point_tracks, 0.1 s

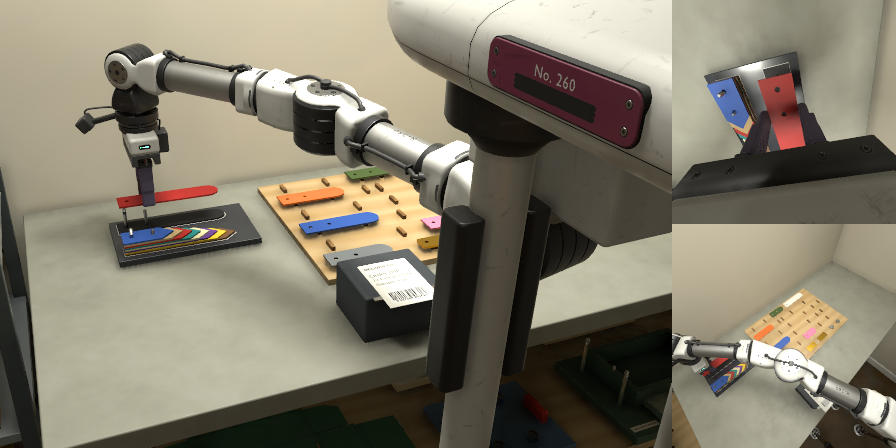R -330 -53 1296, -1 89 45, -37 -42 83, 39. Base. Camera 620, 1 -89 -45
0: (137.6, 127.2, 1.242)
1: (148.2, 199.4, 1.272)
2: (142.9, 186.3, 1.321)
base: (0.000, 0.000, 0.000)

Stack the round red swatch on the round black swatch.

0: (134.5, 129.6, 1.242)
1: (144.6, 200.5, 1.276)
2: (140.3, 189.4, 1.317)
